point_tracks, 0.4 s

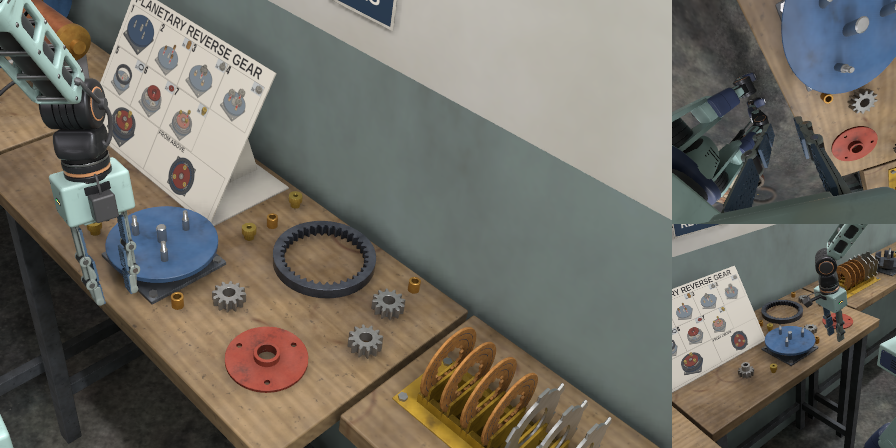R -329 88 1175, 5 87 49, 83 -31 47, 38. Base. Camera 934, 7 -77 -64
0: (96.1, 210.9, 1.116)
1: (93.0, 289.2, 1.161)
2: (130.6, 275.7, 1.188)
base: (0.000, 0.000, 0.000)

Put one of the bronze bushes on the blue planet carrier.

0: (112.3, 220.7, 1.109)
1: (100.9, 287.8, 1.174)
2: (140.0, 278.9, 1.195)
